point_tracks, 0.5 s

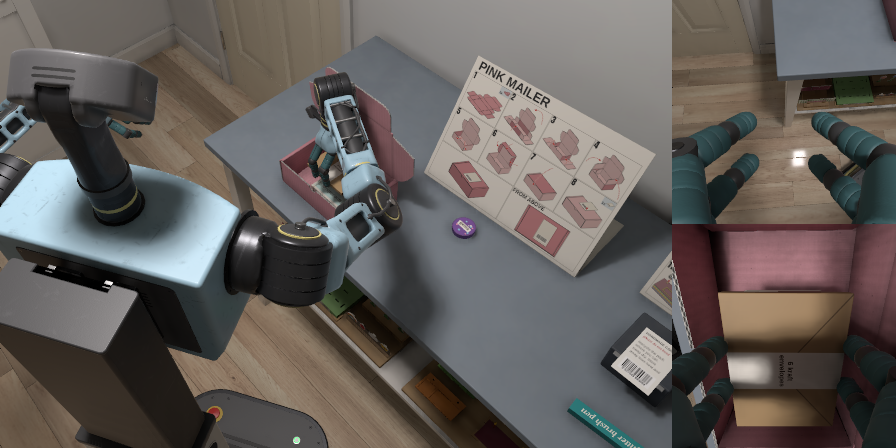R 4 -131 1466, 4 60 80, 75 -55 37, 83, tips 19 -48 131, 19 51 131, -19 51 132, -19 -49 132. L -455 -235 1471, 50 19 84, 60 63 -50, 39, tips 19 28 131, 19 -28 131, -19 -28 131, -19 28 131. Base. Camera 1981, -4 -60 -80
0: (334.4, 126.7, 1.370)
1: (319.2, 176.8, 1.446)
2: (353.5, 153.3, 1.485)
3: (0.019, -0.048, 0.131)
4: (0.019, 0.051, 0.131)
5: (-0.019, 0.051, 0.132)
6: (-0.019, -0.049, 0.132)
10: (91.0, 100.8, 1.370)
11: (140.3, 126.4, 1.456)
12: (128.7, 112.1, 1.486)
13: (0.019, 0.028, 0.131)
14: (0.019, -0.028, 0.131)
15: (-0.019, -0.028, 0.131)
16: (-0.019, 0.028, 0.131)
base: (0.000, 0.000, 0.000)

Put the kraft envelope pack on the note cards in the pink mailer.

0: (335.3, 146.1, 1.416)
1: (323.1, 191.9, 1.496)
2: (351.4, 172.0, 1.529)
3: (0.019, -0.040, 0.132)
4: (0.019, 0.037, 0.132)
5: (-0.019, 0.038, 0.133)
6: (-0.019, -0.038, 0.133)
10: (91.0, 100.8, 1.370)
11: (140.4, 126.4, 1.456)
12: (128.7, 112.0, 1.486)
14: (0.019, -0.027, 0.131)
